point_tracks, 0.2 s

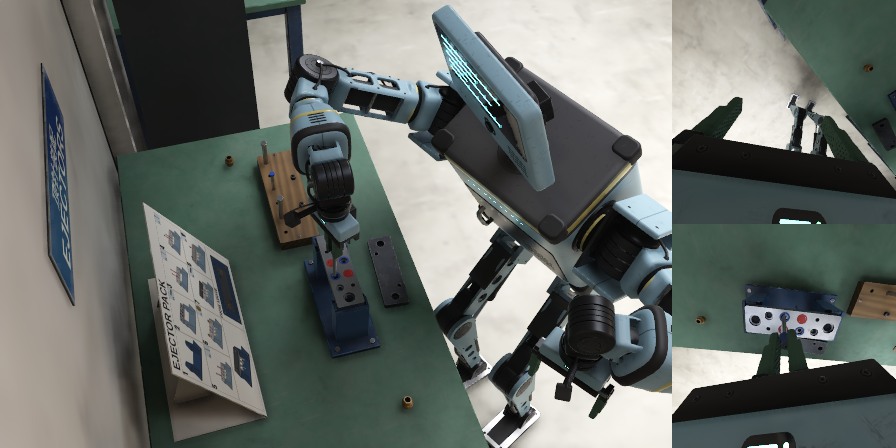R -3 51 1609, 2 64 77, -56 -63 53, 11. L 392 284 1355, 2 63 77, -74 -51 44, 110. Base. Camera 1510, -1 -64 -77
0: (332.3, 209.7, 1.516)
1: (337.7, 252.8, 1.600)
2: (329.1, 242.9, 1.617)
10: (577.9, 353.2, 1.262)
11: (530.8, 366.2, 1.383)
12: (596.5, 411.6, 1.326)
base: (0.000, 0.000, 0.000)

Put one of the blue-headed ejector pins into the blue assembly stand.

0: (332.6, 210.5, 1.520)
1: (336.4, 251.8, 1.607)
2: (330.9, 245.3, 1.618)
10: (577.7, 353.0, 1.262)
11: (530.6, 366.0, 1.384)
12: (596.3, 411.4, 1.327)
